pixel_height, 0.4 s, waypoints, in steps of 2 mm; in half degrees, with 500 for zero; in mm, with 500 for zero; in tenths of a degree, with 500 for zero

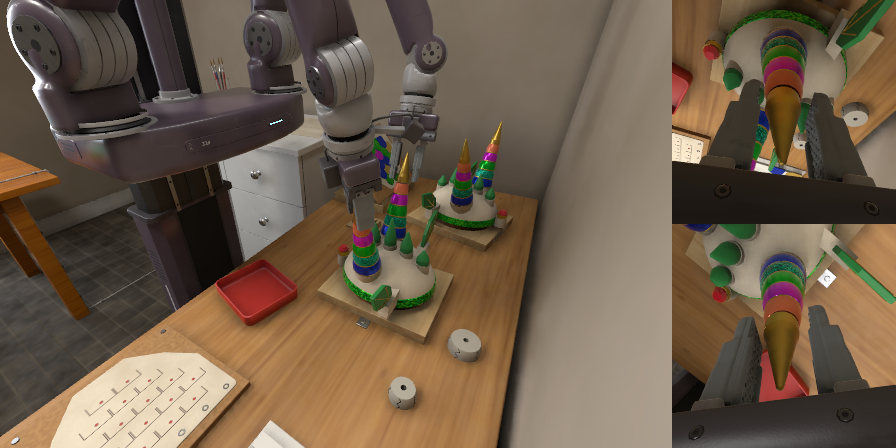R 34 250 449, 14 97 22, 28 18 -94, 36. L 138 251 617, -14 97 -21, 93 5 -37, 36. Base. Camera 1251, -1 51 86, 100 3 0

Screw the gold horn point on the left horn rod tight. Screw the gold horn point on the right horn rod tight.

R359212501485390475500 L403173500515390524500 B500500500
